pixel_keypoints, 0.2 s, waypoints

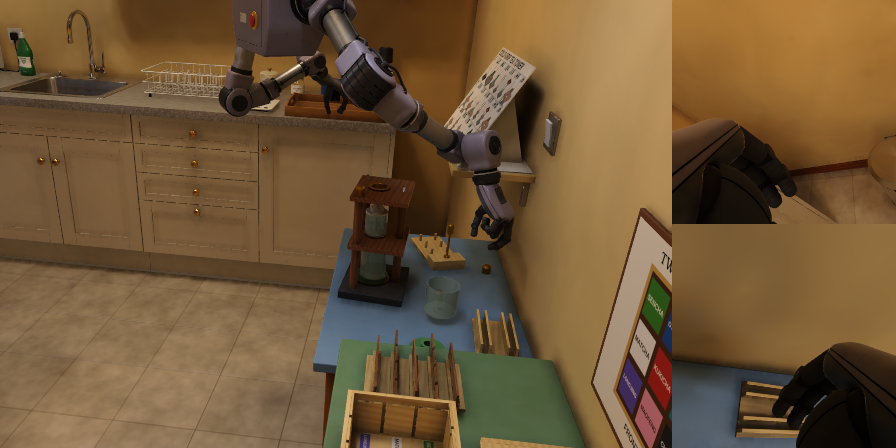R 360 34 1389, -33 81 48, 72 54 -43, 38, tips 15 20 125, 23 73 126, 5 73 125, -11 40 66, -27 38 60. L -5 -421 2124, -5 89 45, -90 16 -41, 31, tips 15 -24 125, 23 -70 125, 5 -69 125, -11 -40 66, -27 -37 59. Base. Camera 792, 5 -91 -40

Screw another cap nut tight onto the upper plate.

R669458500638511499654528501t500500500i500500500r500500500l500500500 L498281500490330499505329501t500500500i500501500r500499500l500500499 B509496506
